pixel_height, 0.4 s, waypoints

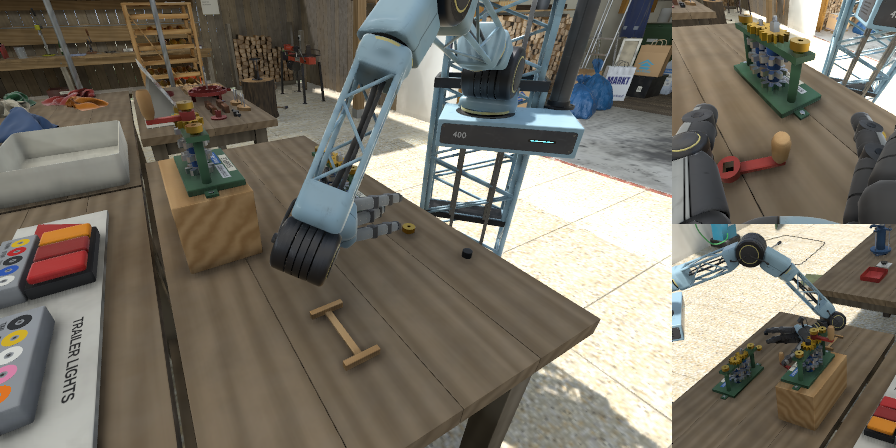R -3 364 663, 17 27 95, 99 -3 -16, 152, tips 0 -90 177, 30 125 157, 0 91 178, -30 124 157. Base. Camera 436, -1 52 85, 100 2 0

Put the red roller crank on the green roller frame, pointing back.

R337207074491498498490t500507499i500500500m500490500r500500500 B500500500
